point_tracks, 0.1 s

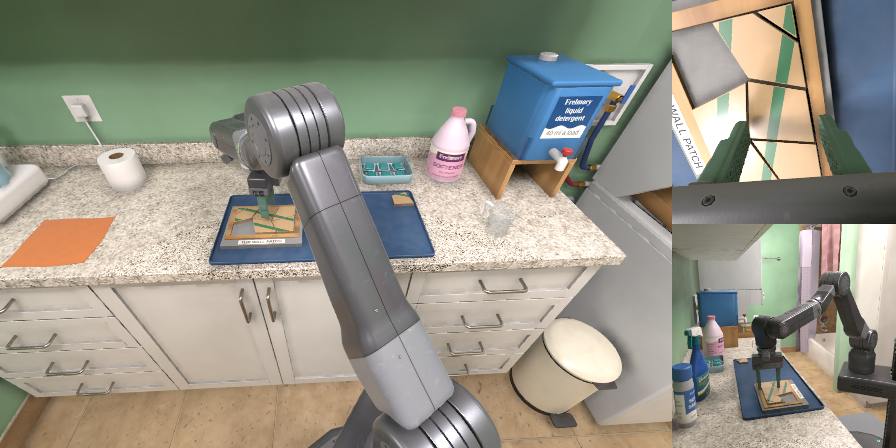R -190 -50 857, -1 78 63, 7 -63 77, 58. Camera 1466, 0 -74 -67
0: (260.6, 167.0, 0.782)
1: (263.3, 213.8, 0.827)
2: (270.1, 197.3, 0.888)

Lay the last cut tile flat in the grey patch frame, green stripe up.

0: (275.7, 163.4, 0.783)
1: (278.1, 210.3, 0.829)
2: (283.1, 193.9, 0.889)
